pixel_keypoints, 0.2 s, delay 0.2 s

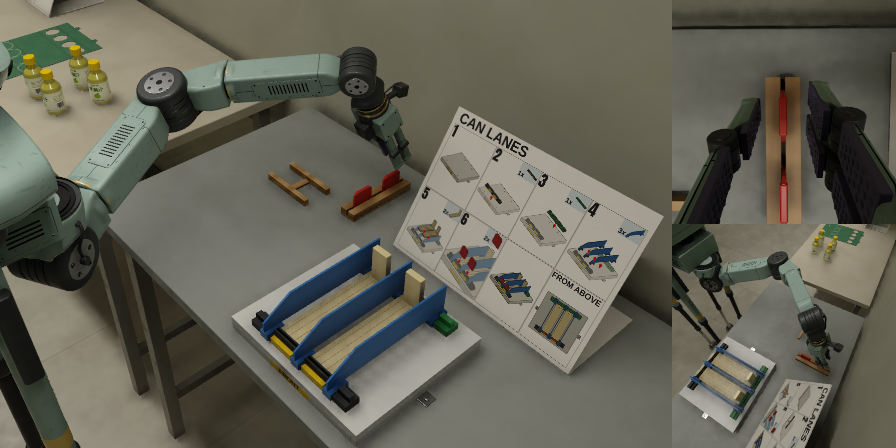R 118 -149 1508, 32 51 80, 65 49 -58, 34. Base. Camera 966, 1 -76 -64

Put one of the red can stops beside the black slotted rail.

R539349507546392507564410507
